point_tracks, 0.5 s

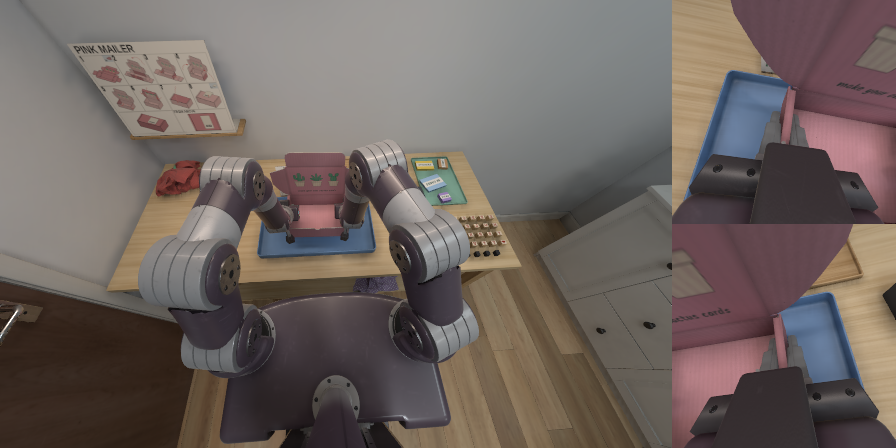R 38 -69 890, -4 -23 97, 100 -3 4, 13. L -181 -61 875, -5 -24 97, 100 -4 4, 13. Base. Camera 1622, 0 -52 -85
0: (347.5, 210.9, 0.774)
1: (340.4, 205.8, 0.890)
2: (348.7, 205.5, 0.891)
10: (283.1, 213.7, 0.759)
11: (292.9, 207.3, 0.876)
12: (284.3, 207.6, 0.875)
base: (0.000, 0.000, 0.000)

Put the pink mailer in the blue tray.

0: (347.1, 211.3, 0.773)
1: (341.4, 205.8, 0.890)
2: (347.4, 205.6, 0.890)
10: (283.1, 213.4, 0.758)
11: (291.7, 207.3, 0.875)
12: (285.5, 207.6, 0.874)
base: (0.022, -0.060, 0.002)
